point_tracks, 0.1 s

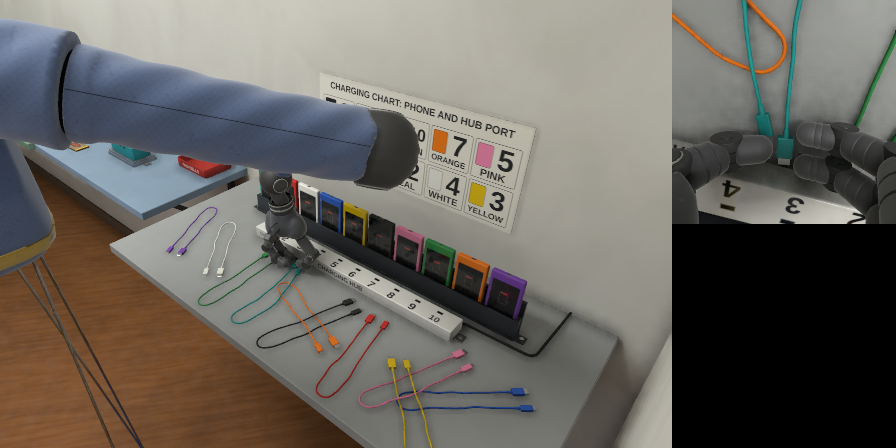R -110 105 1303, 11 80 59, -86 -22 46, 18, tips 0 -21 158, 15 19 160, -15 19 160. Base. Camera 1661, 1 -84 -54
0: (285.5, 226.7, 1.231)
1: (299.2, 264.5, 1.294)
2: (287.4, 260.8, 1.311)
3: (0.000, -0.021, 0.158)
4: (0.015, 0.019, 0.160)
5: (-0.015, 0.019, 0.160)
base: (0.000, 0.000, 0.000)

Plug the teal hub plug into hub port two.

0: (285.6, 227.1, 1.232)
1: (299.3, 264.9, 1.295)
2: (287.4, 261.1, 1.312)
3: (0.000, -0.022, 0.159)
4: (0.015, 0.020, 0.160)
